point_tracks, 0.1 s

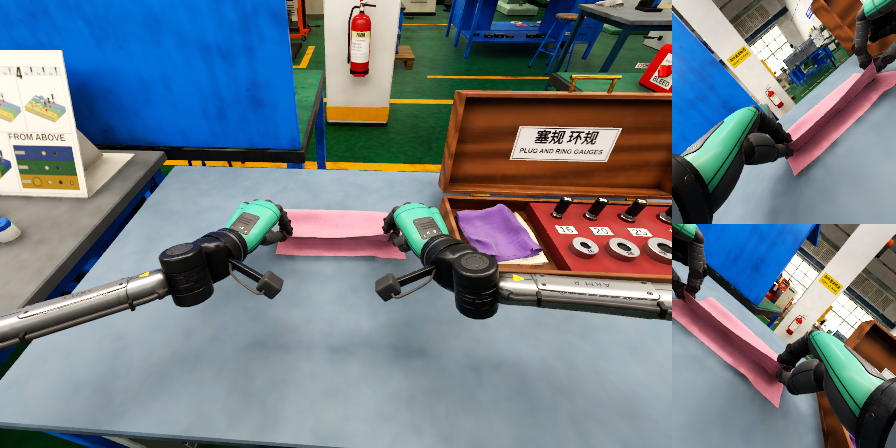R 109 22 565, -12 23 97, -20 -96 20, 0, tips 15 44 122, 24 53 125, 6 52 123, -11 43 56, -22 42 51. L -102 18 574, 20 25 95, -30 94 -18, 0, tips 15 -42 126, 24 -51 125, 8 -50 127, -10 -43 56, -22 -42 51. Base. Head 4 36. Camera 443, -1 -72 -70
0: (416.6, 219.1, 0.449)
1: (393.4, 239.5, 0.563)
2: (390.9, 229.4, 0.567)
3: (0.015, 0.044, 0.122)
4: (0.024, 0.053, 0.125)
5: (0.006, 0.052, 0.123)
6: (-0.011, 0.043, 0.056)
7: (-0.022, 0.042, 0.051)
10: (253.6, 215.5, 0.460)
11: (280.5, 237.4, 0.572)
12: (284.0, 227.7, 0.575)
13: (0.015, -0.042, 0.126)
14: (0.024, -0.051, 0.125)
15: (0.008, -0.050, 0.127)
16: (-0.010, -0.043, 0.056)
17: (-0.022, -0.042, 0.051)
base: (0.000, 0.000, 0.000)
head: (0.071, 0.627)

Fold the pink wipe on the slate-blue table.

0: (416.9, 220.2, 0.447)
1: (393.6, 240.4, 0.561)
2: (391.0, 230.3, 0.565)
3: (0.017, 0.055, 0.118)
4: (0.022, 0.047, 0.122)
5: (0.006, 0.048, 0.121)
6: (-0.011, 0.043, 0.055)
7: (-0.021, 0.041, 0.051)
10: (252.9, 216.0, 0.458)
11: (280.1, 237.8, 0.570)
12: (283.6, 228.1, 0.574)
13: (0.017, -0.065, 0.117)
14: (0.021, -0.042, 0.122)
15: (0.006, -0.039, 0.121)
17: (-0.021, -0.041, 0.051)
